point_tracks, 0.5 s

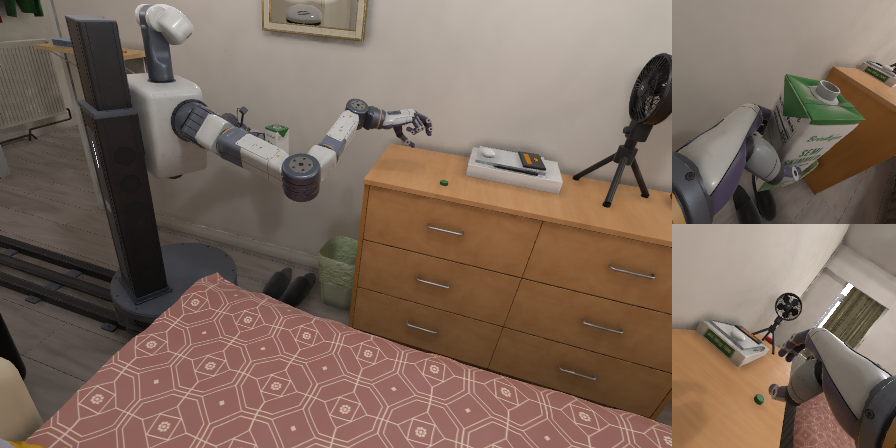R 265 -275 1271, 66 64 39, 75 -58 -31, 46, tips 15 16 124, 24 77 125, 6 77 125, -10 40 66, -21 39 59. L -235 -282 1602, 61 78 -14, -62 36 -70, 62, tips 15 -6 125, 21 -83 125, 4 -84 125, -13 -84 122, -27 -79 109. Base. Camera 1242, 7 -86 -50
0: (395.8, 107.9, 1.225)
1: (410.0, 143.1, 1.282)
2: (427.1, 129.7, 1.261)
3: (0.015, 0.016, 0.124)
4: (0.024, 0.077, 0.125)
5: (0.006, 0.077, 0.125)
6: (-0.010, 0.040, 0.066)
7: (-0.021, 0.039, 0.059)
10: (258.9, 130.0, 1.619)
11: (268.8, 154.9, 1.574)
12: (283.6, 150.1, 1.631)
13: (0.015, -0.006, 0.125)
14: (0.021, -0.083, 0.125)
15: (0.004, -0.084, 0.125)
16: (-0.013, -0.084, 0.122)
17: (-0.027, -0.079, 0.109)
base: (0.000, 0.000, 0.000)

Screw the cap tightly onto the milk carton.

0: (416.6, 112.8, 1.212)
1: (419.1, 151.4, 1.275)
2: (439.0, 142.8, 1.262)
10: (258.8, 129.9, 1.619)
11: (270.2, 154.4, 1.578)
12: (282.3, 150.5, 1.626)
13: (0.015, -0.036, 0.121)
14: (0.020, -0.066, 0.123)
15: (0.004, -0.075, 0.124)
16: (-0.013, -0.079, 0.122)
base: (0.000, 0.000, 0.001)
